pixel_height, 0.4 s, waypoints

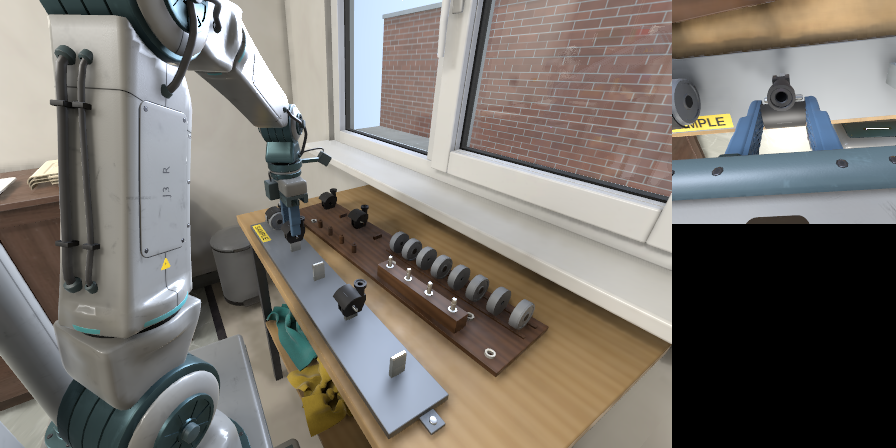R -109 328 613, 0 100 0, 48 0 -88, 37. Camera 407, -1 47 88, 100 3 0

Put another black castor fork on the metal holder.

R291230064500500500513
